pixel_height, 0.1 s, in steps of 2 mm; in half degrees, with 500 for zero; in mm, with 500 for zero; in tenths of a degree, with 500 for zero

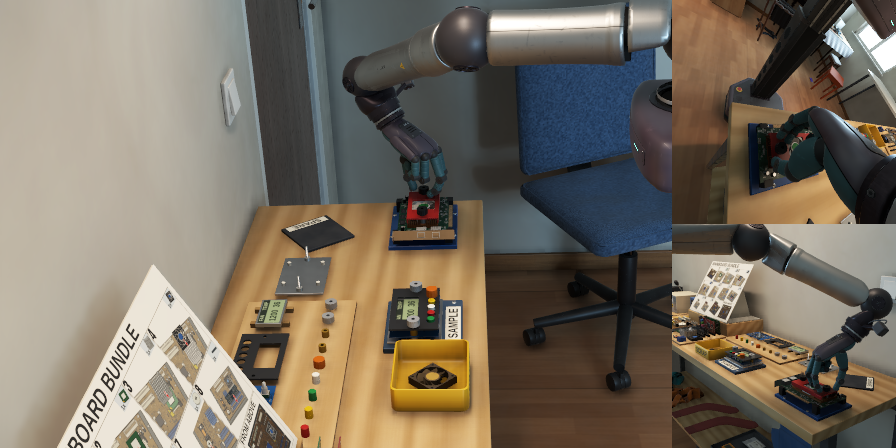R 95 873 1894, 0 100 0, 79 0 -61, 29, tips 15 25 124, 24 68 125, 6 69 125, -10 41 66, -21 40 59. Base. Camera 1756, -4 44 90, 100 8 0

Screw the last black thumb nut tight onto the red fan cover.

R422186442500423500499t500502500i500500500m500499500r500500500l499500500 B500500500
